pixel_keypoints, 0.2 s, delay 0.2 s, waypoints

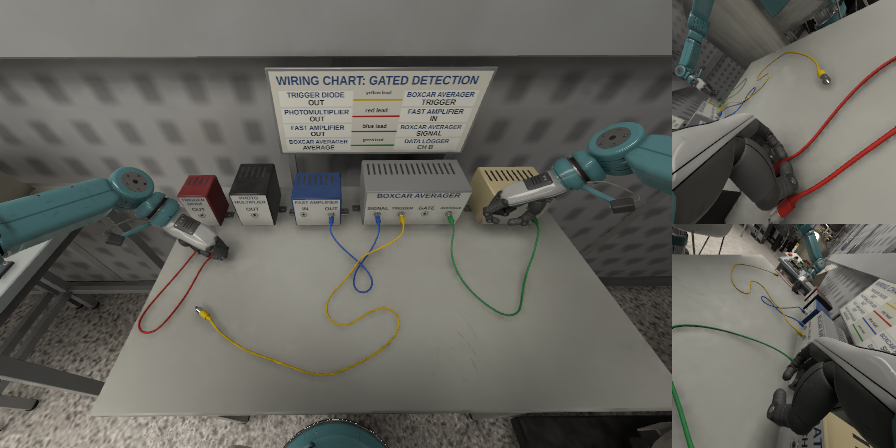R 376 0 582, 0 65 76, -99 -12 10, 8, tips 18 31 107, 18 63 108, 7 43 74. L -293 79 619, 3 58 82, -96 -20 17, 0, tips 17 -36 106, 19 -55 107, 6 -44 73. Base. Head 0 49. Camera 516, 0 -65 -76

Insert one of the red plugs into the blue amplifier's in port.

R693438500670499500654497501t500500500i500500500m500500500 L351499477372541480380544480t501492496i501508498m500500495 B500500500 E501500
